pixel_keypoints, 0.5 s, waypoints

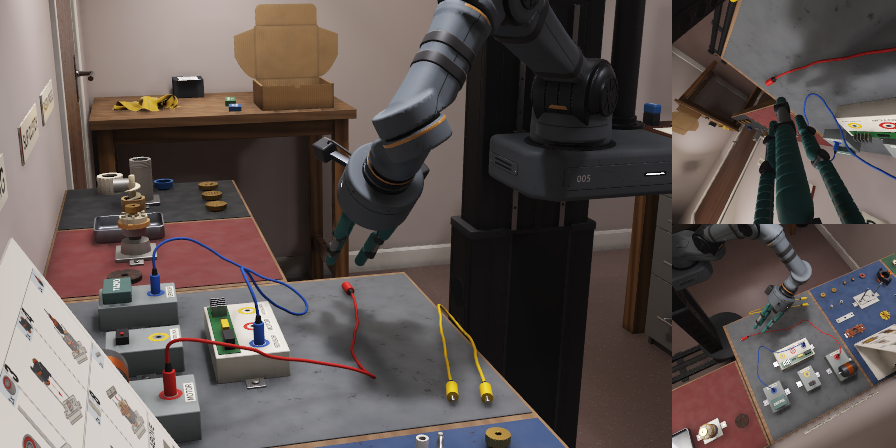R 15 36 1221, -25 50 83, 10 86 -49, 35. Base. Camera 487, -1 -96 -29

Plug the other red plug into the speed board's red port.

R538538536516545538522599548 B500500500
